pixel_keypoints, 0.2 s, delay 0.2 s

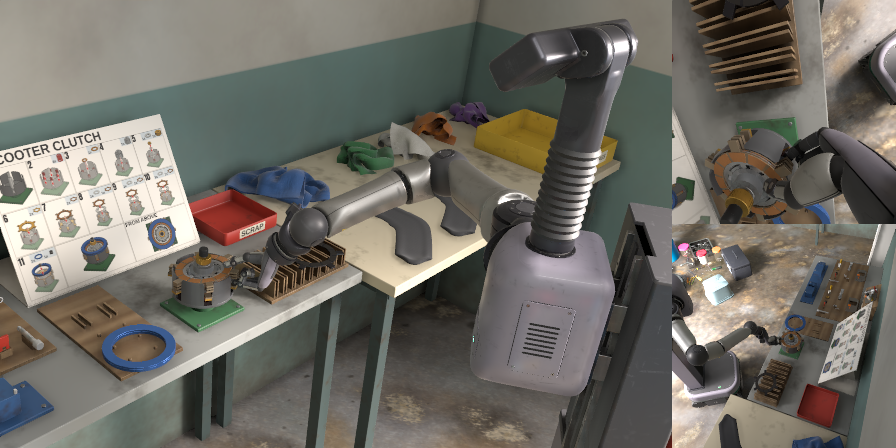R -205 90 1545, -97 2 25, 12 90 43, 8, tips 12 27 104, 13 58 106, 5 37 53, -9 36 47. Base. Camera 919, 10 -88 -47

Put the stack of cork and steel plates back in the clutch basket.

R454549491396561500403582499t500494500i500504499m500499509r501498506 B500500500
